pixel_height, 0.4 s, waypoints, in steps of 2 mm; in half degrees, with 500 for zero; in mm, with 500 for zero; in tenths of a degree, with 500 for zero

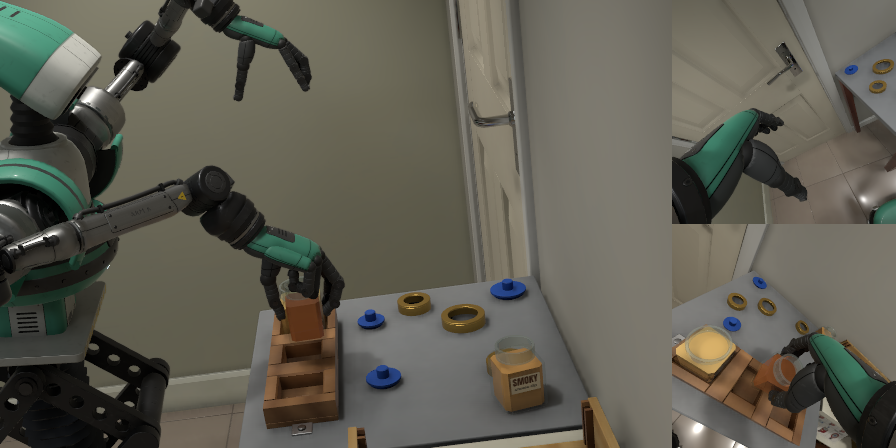R -131 606 1284, 0 100 0, 100 0 6, 46, tips 15 15 124, 24 77 125, 6 77 125, -10 43 56, -22 42 51. L -171 402 1748, 0 100 0, -100 0 -8, 96, tips 15 12 123, 21 -106 124, 4 -106 125, -13 -107 122, -28 -104 102. Base. Camera 1623, -5 36 93, 99 14 0

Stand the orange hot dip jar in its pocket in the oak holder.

R293307506500507501485t502526494i499486497m500487496r500500500l501499500 L271088610 B500500500
